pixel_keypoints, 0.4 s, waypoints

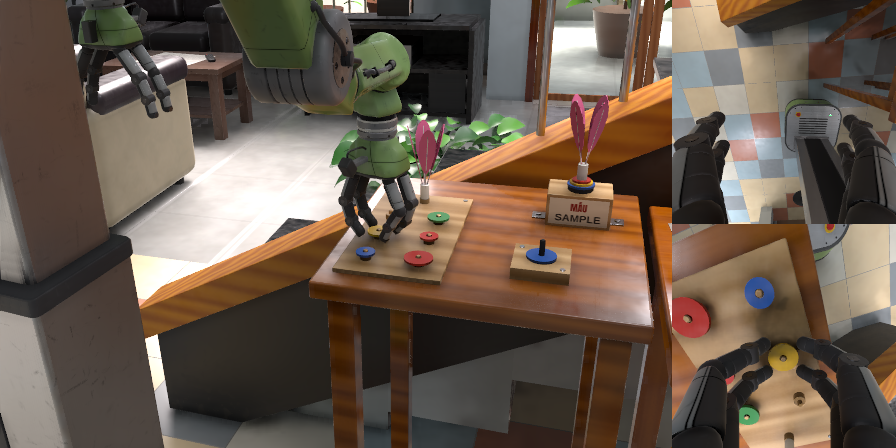R 67 4 1120, 3 91 41, -82 -21 54, 28, tips 19 -22 147, 18 22 147, -18 22 147, -18 -22 147. L -342 -192 1133, 4 91 41, 91 14 -38, 126, tips 18 74 147, 18 -74 147, -18 -74 147, -18 74 147. Base. Camera 498, -4 -91 -42

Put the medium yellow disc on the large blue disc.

R540396500549506505532500497t500508500i500490500m500492500r500508500 L273204500323324500250314500 B500499500
